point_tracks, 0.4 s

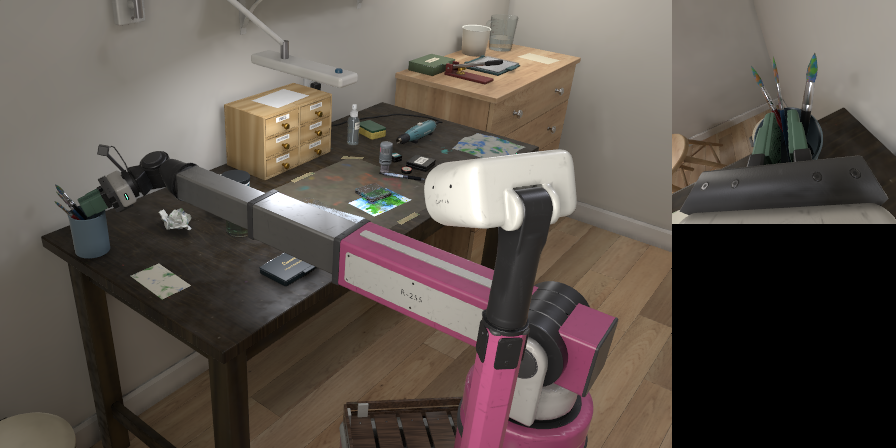R -579 -42 1548, -83 48 -27, -50 -43 75, 13. Camera 1604, 3 -87 -49
0: (133.2, 180.9, 1.581)
1: (87.6, 207.9, 1.536)
2: (84.5, 202.1, 1.561)

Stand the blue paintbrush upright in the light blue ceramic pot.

0: (148.3, 158.3, 1.575)
1: (102.9, 184.7, 1.530)
2: (99.5, 179.2, 1.555)
